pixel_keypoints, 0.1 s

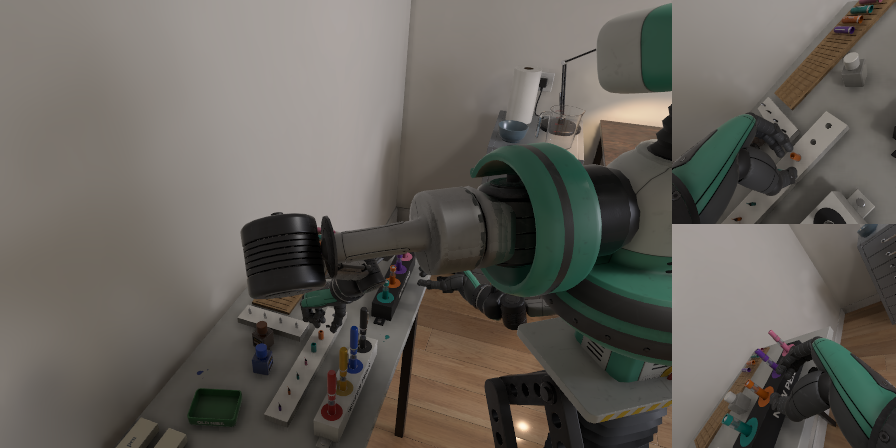R 208 125 1231, -95 5 30, 23 -53 82, 26, tips 15 26 124, 23 67 125, 7 68 125, -10 40 66, -21 39 59. L -20 211 1107, 1 85 53, 81 31 -50, 20, tips 15 -29 124, 24 -64 125, 6 -65 125, -10 -40 66, -21 -39 59. Base. Camera 840, 0 -84 -54

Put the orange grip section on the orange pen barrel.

R639576500586587497587568502t500499500i500500500m500500500r500500500l500500499 L489579500496652501483641498t500500499m500499500r500499500l500500500 B500500500
